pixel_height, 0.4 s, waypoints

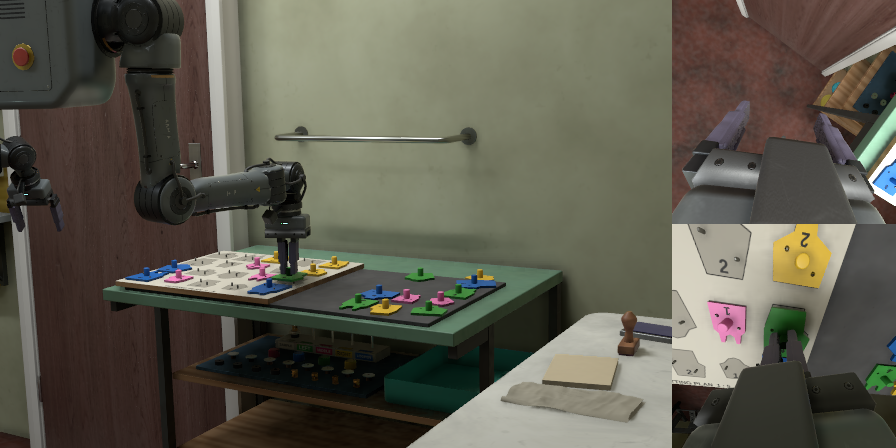R -120 449 2188, 0 100 0, 98 0 -22, 12. L -757 372 2448, 6 91 42, 99 0 -14, 94. Base. Camera 503, 0 16 99, 100 3 0

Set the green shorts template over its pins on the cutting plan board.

R288271044500500500488 L039224130 B500500500
